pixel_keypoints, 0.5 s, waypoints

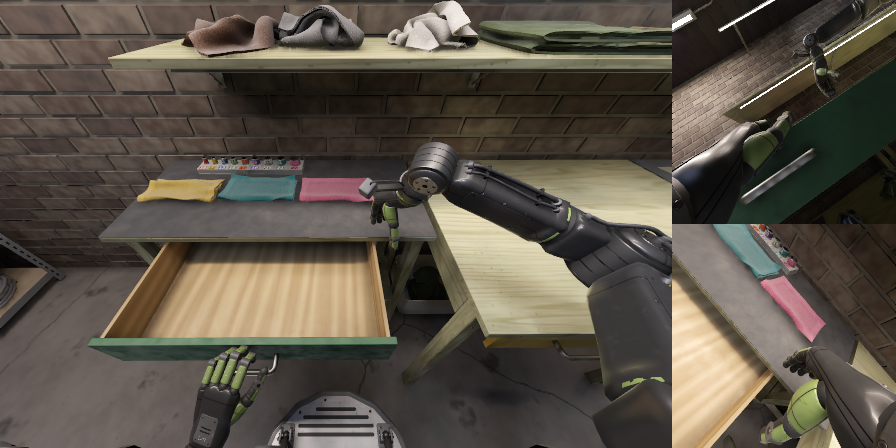R 119 17 551, 4 82 57, -26 -55 80, 90, tips 15 -6 124, 21 99 125, 4 99 125, -12 101 121, -27 99 105. L -181 304 487, 21 -30 93, -12 94 33, 0, tips 64 -95 79, 23 -80 105, 5 -84 111, -13 -78 105, -32 -68 91. Base. Head 0 45. Camera 1279, 0 -71 -71

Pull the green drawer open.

R552443502558531496537490506t500499500i500501500m500500499r500500500l500502500 L364783406410699434411687437t500500500i500500500m500498500r500500500l500499500 B501500500 E499500
